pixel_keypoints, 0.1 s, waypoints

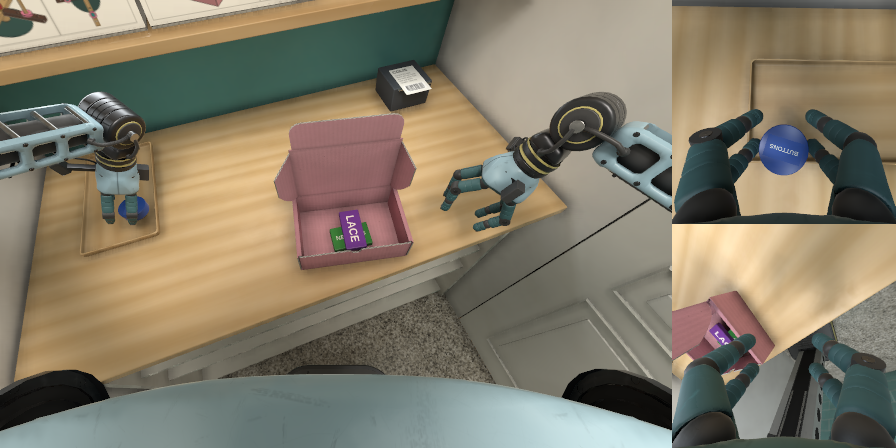R 244 -29 557, -37 47 80, 85 51 9, 58, tips 19 -37 131, 19 37 131, -19 37 131, -19 -37 131. L -456 -36 623, -44 59 68, -36 -81 47, 43, tips 19 30 131, 19 -30 131, -19 -33 132, -19 33 132. Base. Head 0 60. Camera 583, 0 -50 -86

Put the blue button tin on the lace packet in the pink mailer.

R681417499609459500644492501t500500500i500500500m500500500r500500500 L280410491284453494284491489t500500500i500500500m500511498r500489498 B500500500 E501497
